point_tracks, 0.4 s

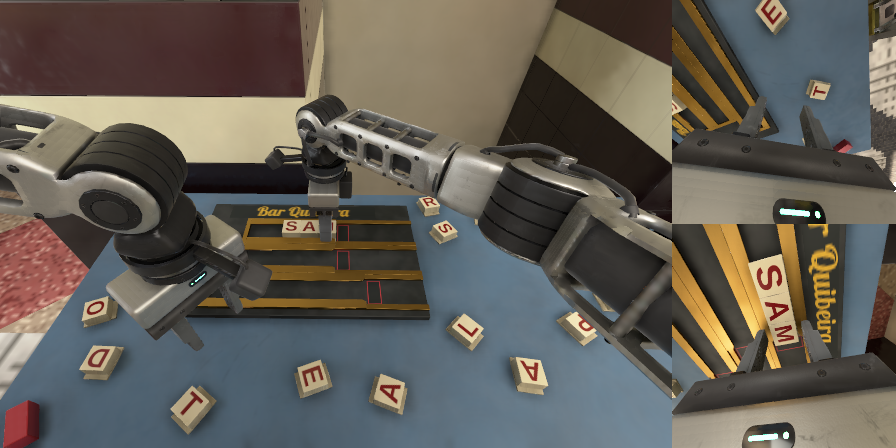R -18 0 596, 0 69 72, 2 -72 69, 48. L -145 114 372, 0 70 72, -60 58 -56, 48. Base. Head 0 46. Camera 468, 0 -70 -72
0: (323.7, 171.7, 0.509)
1: (324.7, 236.4, 0.572)
2: (326.0, 210.7, 0.619)
10: (176.0, 256.0, 0.285)
11: (188.3, 341.4, 0.353)
12: (235.1, 298.6, 0.390)
base: (0.000, 0.000, 0.000)
head: (0.000, 0.801)

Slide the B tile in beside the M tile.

0: (353.5, 165.0, 0.482)
1: (348.2, 233.4, 0.546)
2: (353.2, 207.0, 0.592)
10: (175.9, 256.1, 0.285)
11: (188.2, 341.6, 0.353)
12: (235.1, 298.7, 0.390)
